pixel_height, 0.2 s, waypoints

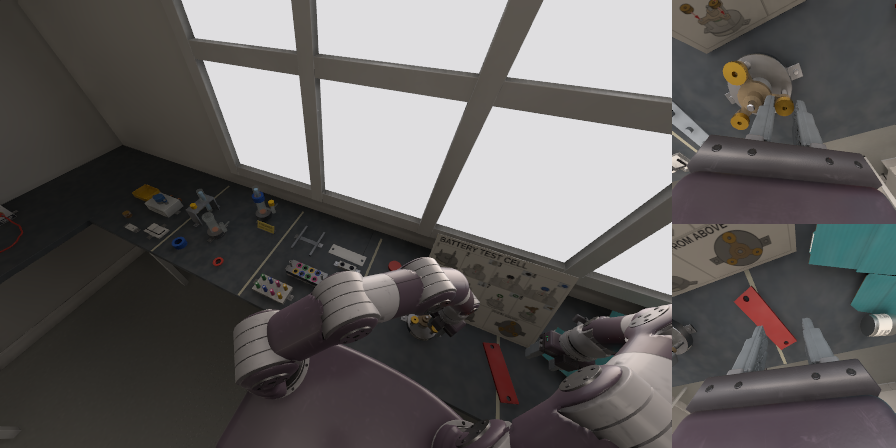R 604 783 159, -1 100 -1, 86 1 -52, 50. L 340 836 265, 0 100 0, 54 0 -84, 28. Base. Camera 916, 0 75 66, 100 0 0

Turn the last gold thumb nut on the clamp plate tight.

R540358134500500500500 L436326087500467500504 B500500500
